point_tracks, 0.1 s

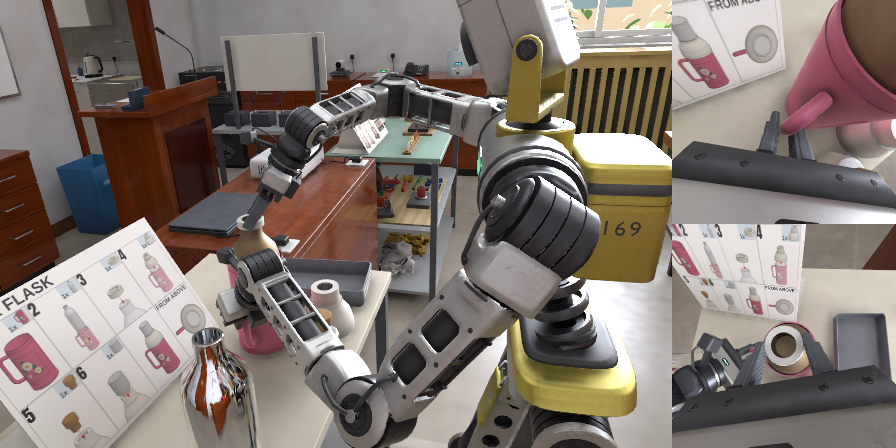R -164 -12 990, -53 78 33, -2 -40 92, 50. L -177 186 975, -28 53 80, 85 -26 46, 14. Base. Camera 1441, -6 -91 -40
0: (281.2, 166.3, 0.950)
1: (248.5, 223.8, 0.957)
2: (253.3, 209.9, 1.022)
10: (252.0, 293.3, 0.879)
11: (250.9, 316.4, 0.982)
12: (234.7, 322.5, 0.967)
base: (0.000, 0.000, 0.000)

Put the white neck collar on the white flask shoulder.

0: (281.5, 163.1, 0.948)
1: (249.0, 219.8, 0.960)
2: (253.2, 208.0, 1.015)
10: (252.2, 293.1, 0.879)
11: (247.8, 317.5, 0.979)
12: (237.9, 321.2, 0.970)
